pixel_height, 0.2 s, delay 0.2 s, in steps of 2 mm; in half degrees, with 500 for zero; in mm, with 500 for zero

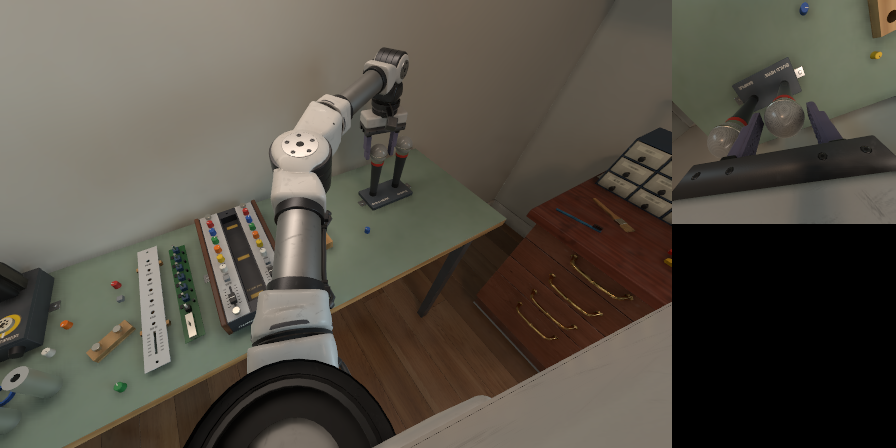R 123 441 660, 1 100 1, -96 1 -28, 62. Camera 1417, 0 75 66, 100 0 0

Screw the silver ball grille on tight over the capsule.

R379141505500500500500
